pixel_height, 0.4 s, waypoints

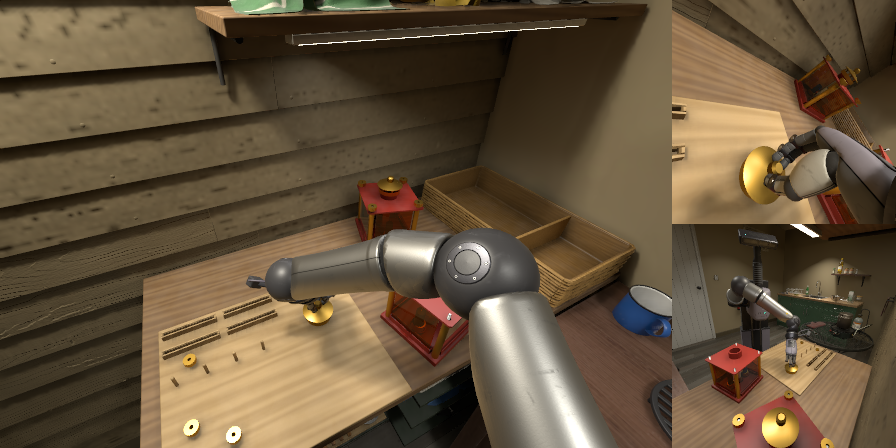R -40 542 417, 0 100 0, 49 0 87, 15, tips 12 25 105, 20 53 105, 6 52 106, -8 34 56. Base. Camera 594, 0 61 79, 100 0 0

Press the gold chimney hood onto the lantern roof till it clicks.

R317302051501500500485t501509498i500495500m499494499r500500499 B500500500
